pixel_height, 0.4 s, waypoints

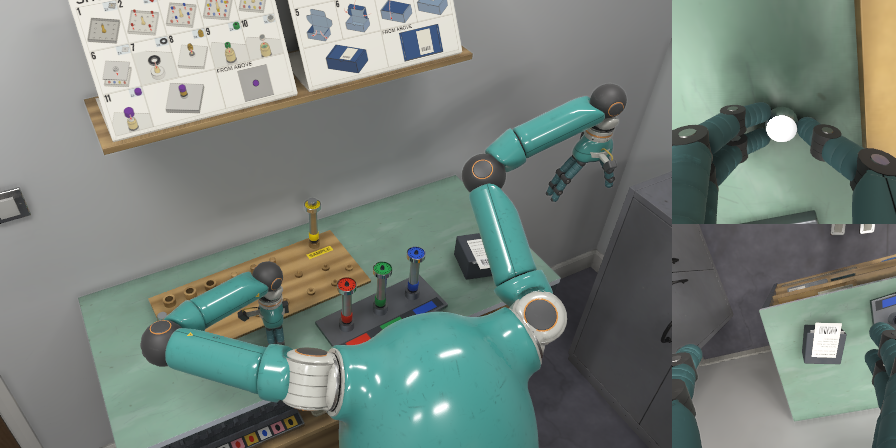R 568 970 1204, 0 100 0, -97 0 -26, 126, tips 0 -75 146, 12 74 147, -12 74 147. L -170 1356 1066, 0 100 0, -21 0 98, 20, tips 0 19 146, 12 -18 147, -12 -18 147. Base. Camera 1376, -1 67 74, 100 1 0

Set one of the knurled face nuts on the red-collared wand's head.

R580187404500500500500 L274338020500500500483t500488495i500508497m500509497 B500500500
